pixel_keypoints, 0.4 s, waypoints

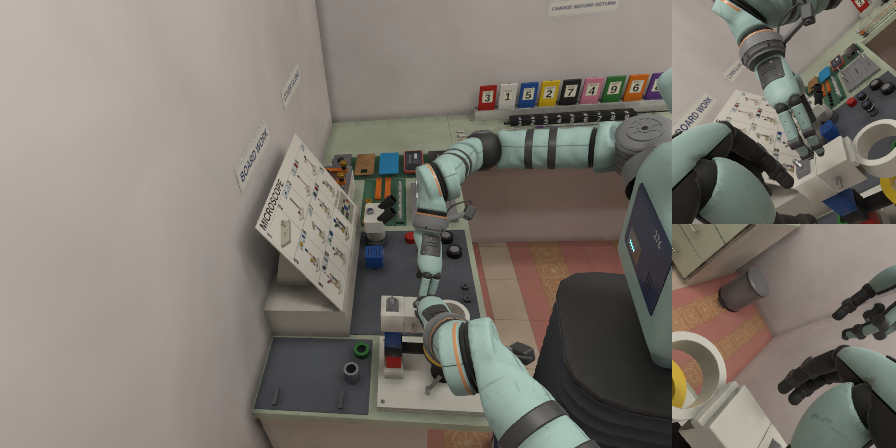R 159 121 788, -14 75 65, -10 64 -76, 60, tips 13 3 104, 17 76 105, 3 76 105. L 149 171 659, 6 59 81, 25 77 -58, 15, tips 13 -20 104, 12 -59 105, 6 -36 62. Base. Camera 1681, -12 -78 -62

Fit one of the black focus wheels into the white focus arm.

R605520507585567503587611509t500500500i500500500m500500500 L608599508600665506592636506t500500500i500500500m500500500 B473409522
